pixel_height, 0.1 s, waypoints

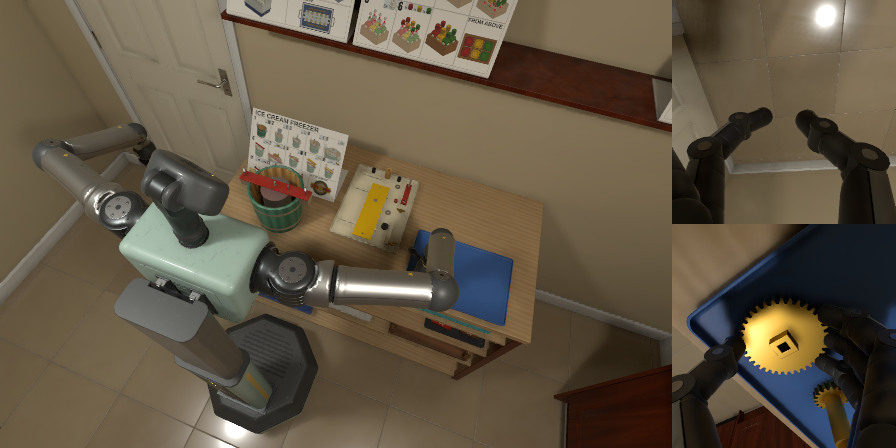R 359 1305 567, 1 100 0, 76 0 66, 65, tips 0 -42 145, 23 35 146, 0 41 147, -23 33 147. L -679 1275 964, -1 100 1, -50 1 -87, 19, tips 0 19 145, 23 -102 129, 0 -17 147, -23 -103 129. Base. Camera 1327, 2 85 53, 100 -3 0

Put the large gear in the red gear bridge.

R418276051500499500486t500516498i500492499m500488499r500492499 L166186053500500500499t500500500i500500501m500500500r500499499 B500500500
